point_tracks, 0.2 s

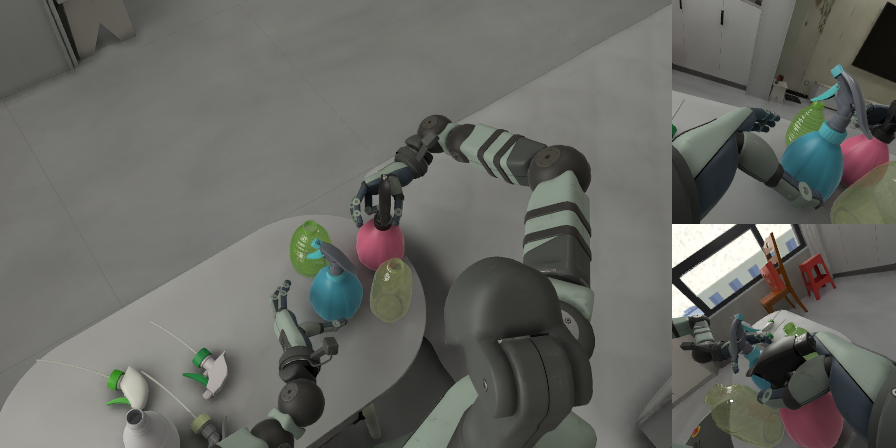R 71 -7 1267, -9 93 -34, -98 -2 21, 51, tips 12 6 104, 20 68 105, 5 71 105, -8 35 54. L -36 134 1226, 53 -44 73, 82 49 -30, 81, tips 13 20 98, 18 -98 99, 4 -99 100, -10 -99 97. Camera 1624, 1 -54 -84
0: (380.2, 157.6, 1.308)
1: (395.5, 219.5, 1.259)
2: (355.8, 218.9, 1.274)
3: (0.012, 0.006, 0.104)
4: (0.020, 0.068, 0.105)
5: (0.005, 0.071, 0.105)
6: (-0.008, 0.035, 0.054)
10: (272.4, 340.9, 1.138)
11: (338.3, 317.0, 1.210)
12: (290.4, 286.5, 1.241)
13: (0.013, 0.020, 0.098)
14: (0.018, -0.098, 0.099)
15: (0.004, -0.099, 0.100)
16: (-0.010, -0.099, 0.097)

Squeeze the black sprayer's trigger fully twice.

0: (380.7, 151.3, 1.312)
1: (401.1, 212.7, 1.262)
2: (351.4, 212.0, 1.280)
3: (0.013, -0.003, 0.104)
4: (0.020, 0.080, 0.105)
5: (0.005, 0.082, 0.105)
10: (272.4, 340.9, 1.139)
11: (338.2, 317.1, 1.211)
12: (290.4, 286.5, 1.241)
13: (0.013, 0.019, 0.098)
14: (0.017, -0.099, 0.099)
15: (0.003, -0.099, 0.100)
16: (-0.010, -0.098, 0.097)
